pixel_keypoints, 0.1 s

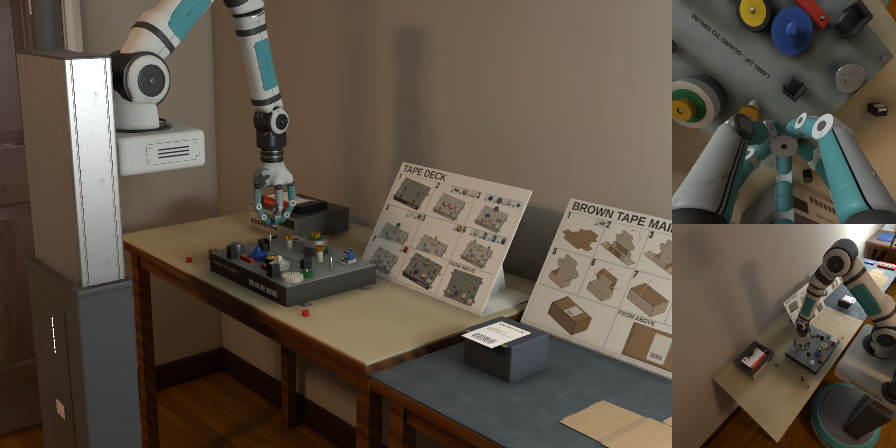R -162 -16 2171, 0 97 26, -40 -23 88, 22, tips 0 -17 147, 17 -6 146, 11 16 146, -12 17 146, -18 -5 146. Base. Camera 1484, 0 -96 -26

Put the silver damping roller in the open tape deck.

R433425508435494511432490505t500510495i488506493m492489493r509488493l513504493 B500500500
